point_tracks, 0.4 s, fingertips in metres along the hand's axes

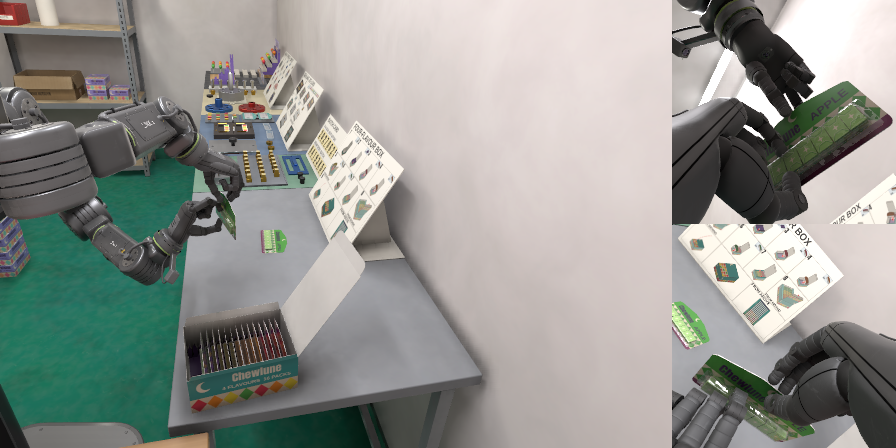R -231 -58 884, -2 84 54, 87 -25 43, 7, tips 13 30 105, 20 50 105, 6 49 105, -8 34 55, -18 33 50. L -246 -24 928, 87 -19 45, -6 87 48, 8, tips 15 -24 91, 16 -52 92, 6 -38 53, -9 -35 47, -18 -35 43. Base. Camera 643, 6 -87 -49
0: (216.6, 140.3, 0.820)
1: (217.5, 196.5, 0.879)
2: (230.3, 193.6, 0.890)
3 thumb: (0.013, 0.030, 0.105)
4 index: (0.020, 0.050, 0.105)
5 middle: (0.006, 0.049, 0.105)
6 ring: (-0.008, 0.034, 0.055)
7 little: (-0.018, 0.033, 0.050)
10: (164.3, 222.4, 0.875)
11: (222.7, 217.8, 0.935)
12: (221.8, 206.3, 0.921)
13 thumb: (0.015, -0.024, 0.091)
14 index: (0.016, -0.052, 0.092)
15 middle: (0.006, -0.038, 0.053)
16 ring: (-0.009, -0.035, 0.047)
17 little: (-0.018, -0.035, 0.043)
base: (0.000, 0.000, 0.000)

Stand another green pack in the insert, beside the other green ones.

0: (216.6, 141.2, 0.820)
1: (219.2, 197.0, 0.881)
2: (228.6, 194.8, 0.889)
3 thumb: (0.013, 0.036, 0.105)
4 index: (0.020, 0.043, 0.105)
5 middle: (0.006, 0.043, 0.105)
6 ring: (-0.008, 0.034, 0.056)
7 little: (-0.017, 0.033, 0.050)
10: (164.3, 222.5, 0.874)
11: (222.7, 216.2, 0.933)
12: (222.1, 208.1, 0.923)
13 thumb: (0.015, -0.029, 0.088)
14 index: (0.017, -0.042, 0.087)
17 little: (-0.018, -0.034, 0.044)
